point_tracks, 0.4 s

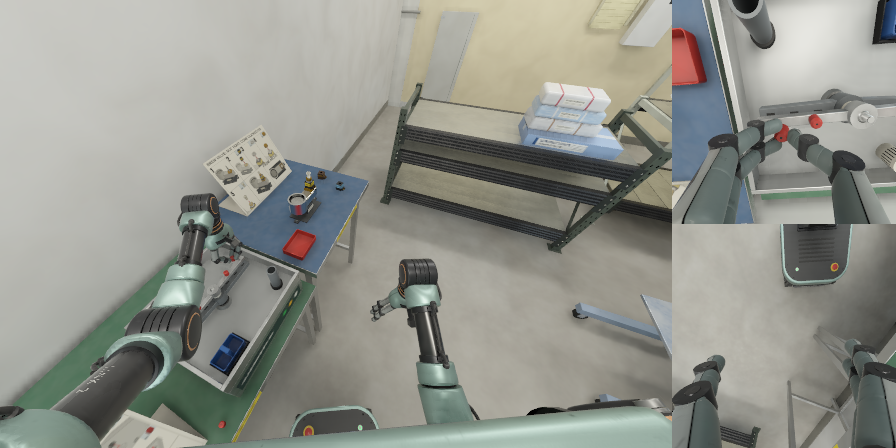R 190 274 708, 0 68 74, -100 5 -5, 126, tips 0 -75 146, 12 74 147, -12 74 147. L -359 113 782, 1 68 74, -52 63 -58, 4, tips 0 11 144, 12 -10 146, -12 -9 146. Base. Camera 1661, 0 -68 -74
0: (405.3, 294.4, 0.620)
1: (419.7, 310.2, 0.711)
2: (373.1, 313.4, 0.705)
3: (0.000, -0.075, 0.146)
4: (0.012, 0.074, 0.147)
5: (-0.012, 0.074, 0.147)
10: (216.3, 233.5, 0.694)
11: (227.2, 258.6, 0.775)
12: (232.7, 253.6, 0.789)
13: (0.000, 0.011, 0.144)
14: (0.012, -0.010, 0.146)
15: (-0.012, -0.009, 0.146)
base: (0.000, 0.000, 0.000)

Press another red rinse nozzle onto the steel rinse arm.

0: (405.2, 294.4, 0.620)
1: (419.6, 310.2, 0.711)
2: (373.1, 313.4, 0.705)
10: (222.3, 232.5, 0.712)
11: (232.6, 256.8, 0.794)
12: (236.5, 252.4, 0.806)
13: (0.000, -0.002, 0.138)
14: (0.012, 0.001, 0.141)
15: (-0.012, 0.000, 0.142)
